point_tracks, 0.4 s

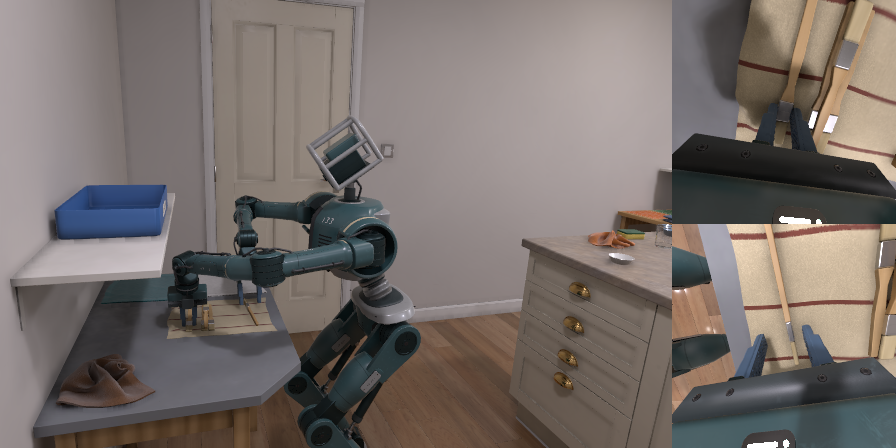R -290 258 1554, 4 100 3, -91 5 -40, 50. L -454 301 1421, -9 90 43, 96 -4 28, 20. Base. Camera 1426, 4 -97 -24
0: (247.5, 263.9, 1.551)
1: (259.3, 298.0, 1.568)
2: (238.9, 300.5, 1.540)
10: (186.4, 287.7, 1.370)
11: (194.9, 319.8, 1.427)
12: (181.4, 321.0, 1.415)
base: (0.000, 0.000, 0.000)

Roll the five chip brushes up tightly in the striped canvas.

0: (251.9, 265.0, 1.558)
1: (263.7, 299.0, 1.575)
2: (243.4, 301.5, 1.547)
10: (186.3, 287.7, 1.370)
11: (194.0, 319.8, 1.426)
12: (182.2, 320.9, 1.416)
